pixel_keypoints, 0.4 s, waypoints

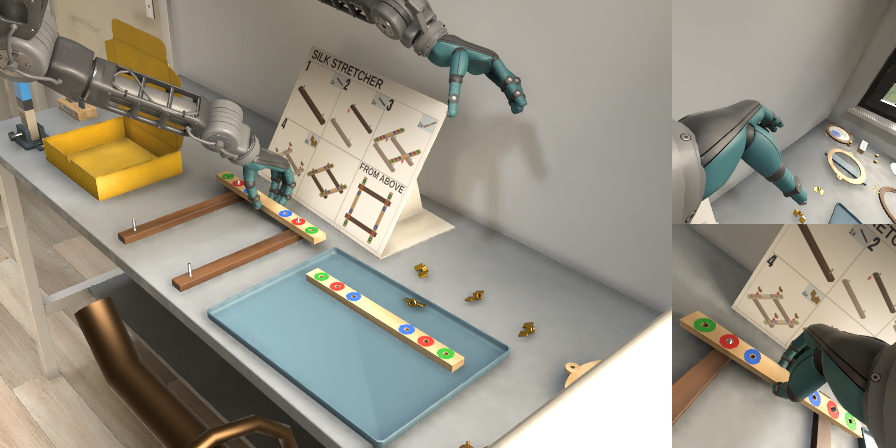R -139 -49 1583, -2 85 53, 74 -34 58, 23, tips 15 27 124, 21 65 126, 4 65 125, -12 64 122. L 244 -192 1300, 18 95 -25, -98 14 -16, 96, tips 15 12 123, 21 -106 124, 4 -106 125, -13 -107 122. Base. Camera 1599, 0 -86 -51

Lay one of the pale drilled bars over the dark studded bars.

R428383502424468504435462499t500522493i499486496m500495498r500496499 L632225500 B500500500
